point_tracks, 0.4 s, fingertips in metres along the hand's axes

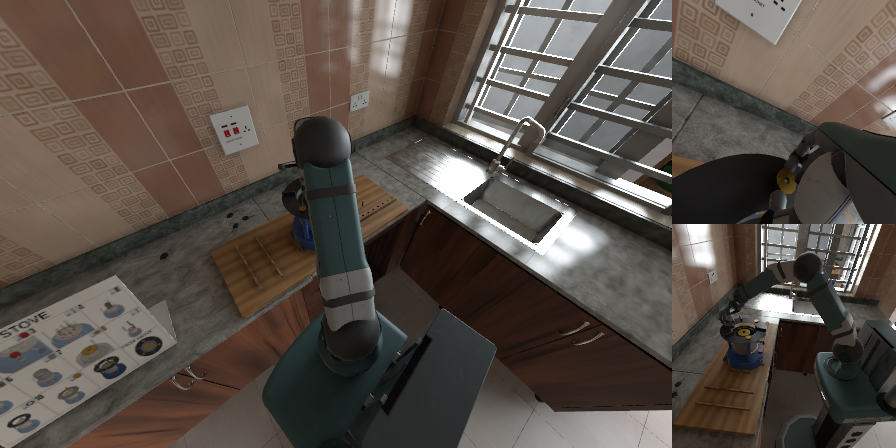R -139 -175 938, -4 69 73, -18 -72 67, 15, tips 17 26 105, 17 67 106, 7 44 72. Base. Head -48 50. Camera 852, 0 -65 -76
0: (299.5, 155.2, 0.850)
1: (302.2, 183.8, 0.926)
2: (301.5, 178.8, 0.949)
3 thumb: (0.017, 0.026, 0.105)
4 index: (0.017, 0.067, 0.106)
5 middle: (0.007, 0.044, 0.072)
base: (0.000, 0.000, 0.000)
head: (-0.830, 0.865)

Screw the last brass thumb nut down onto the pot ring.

0: (296.0, 155.5, 0.848)
1: (303.6, 183.5, 0.925)
2: (301.1, 178.3, 0.951)
3 thumb: (0.016, 0.022, 0.106)
4 index: (0.017, 0.071, 0.108)
5 middle: (0.007, 0.044, 0.075)
base: (0.000, 0.000, 0.001)
